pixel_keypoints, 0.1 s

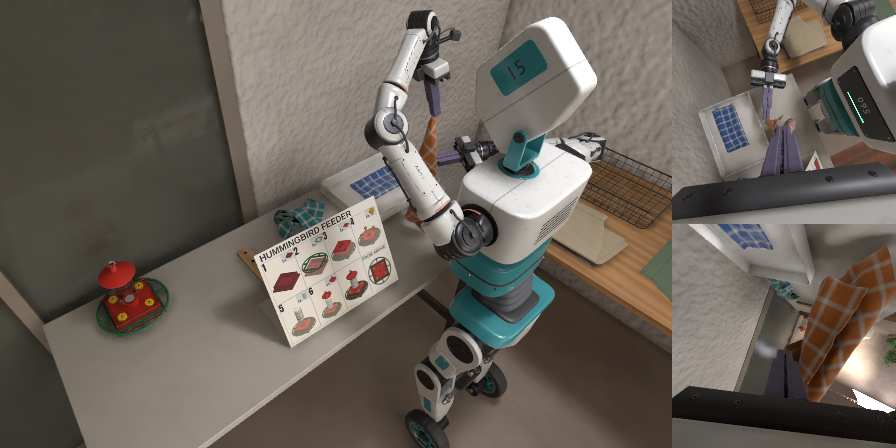R 314 -210 1470, -97 22 -8, 22 81 -55, 2. L 289 -330 1253, 29 65 70, 40 58 -71, 2. Base. Camera 1120, 0 -72 -69

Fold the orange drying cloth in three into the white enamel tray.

R625387502591398502593402506 L590276500596330507593327502
